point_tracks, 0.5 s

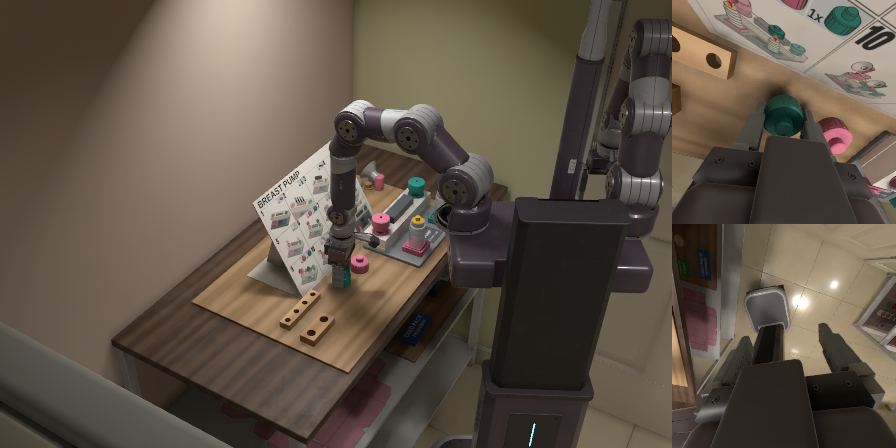R 694 -79 2015, 0 81 58, 100 3 -4, 94. L 16 147 2133, 0 81 59, 32 -56 77, 50. Base. Camera 2250, 0 -81 -58
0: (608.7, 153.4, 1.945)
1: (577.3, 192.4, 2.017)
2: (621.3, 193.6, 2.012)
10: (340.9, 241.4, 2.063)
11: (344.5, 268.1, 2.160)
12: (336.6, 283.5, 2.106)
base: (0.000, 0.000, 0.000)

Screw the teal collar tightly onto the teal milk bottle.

0: (608.9, 153.6, 1.944)
1: (577.5, 192.5, 2.017)
2: (621.5, 193.7, 2.012)
10: (355.2, 213.1, 2.051)
11: (356.3, 242.0, 2.146)
12: (352.9, 255.2, 2.098)
